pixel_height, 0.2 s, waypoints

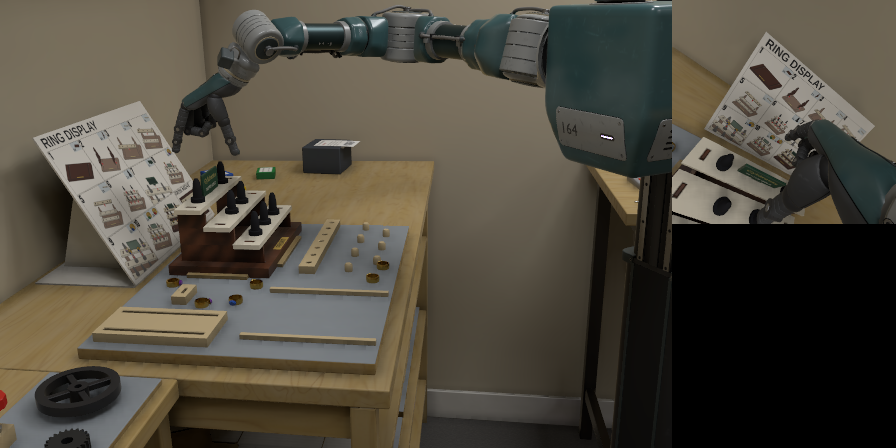R -247 260 1299, -3 100 1, -97 -3 25, 68, tips 15 -9 124, 19 104 125, 6 44 80, -10 40 66, -21 39 59. Base. Camera 478, -1 30 95, 100 4 0

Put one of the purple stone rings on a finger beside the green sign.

R205146218500500500503t500498499i496502499m501500494r500500500l500500500 B500500500
